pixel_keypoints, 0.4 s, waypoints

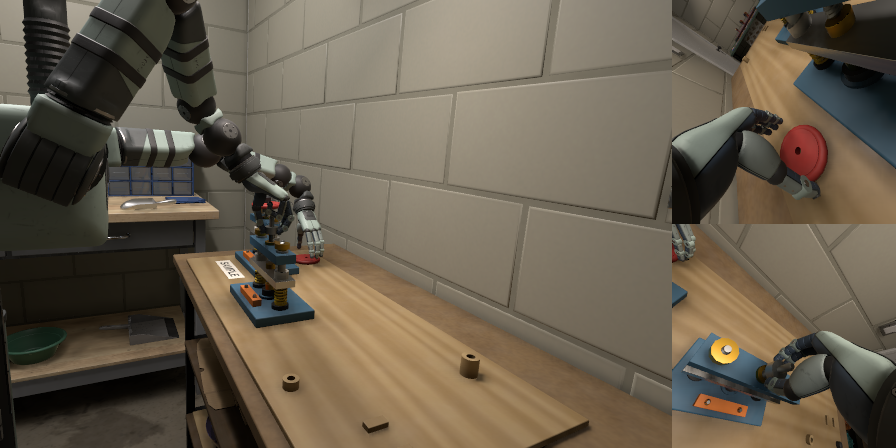R -132 9 840, -6 98 18, 99 3 16, 20, tips 12 23 104, 20 56 105, 5 55 105, -9 36 47. L -87 78 1201, -6 98 19, -46 -20 86, 81, tips 13 13 102, 17 -92 103, 4 -92 104, -11 -93 101. Base. Camera 353, 6 -98 -19

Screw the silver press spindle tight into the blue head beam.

R437417502425504514446506491t500499500i500503500m500502500r500499500 L471478501t500500500i500500500m500500500r500500500 B500500500
